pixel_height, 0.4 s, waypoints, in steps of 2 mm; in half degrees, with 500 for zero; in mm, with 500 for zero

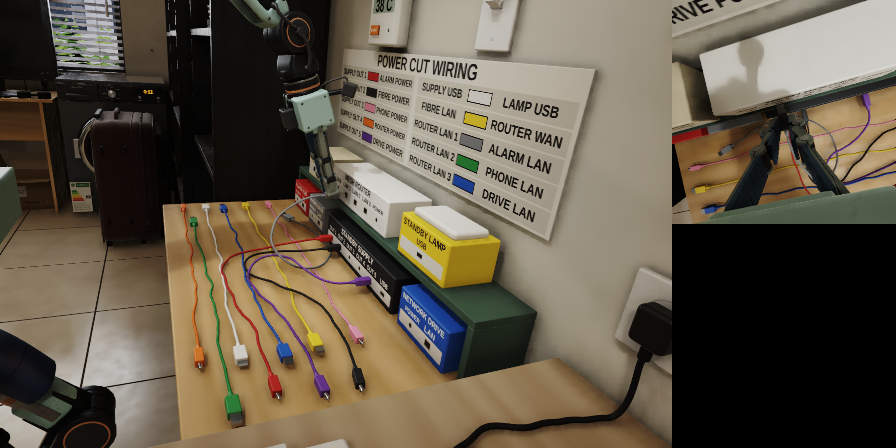R 5 248 856, 31 94 12, 35 0 -94, 15. Camera 1129, 3 36 93, 100 -8 0

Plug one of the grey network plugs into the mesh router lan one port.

R335182440500500500485
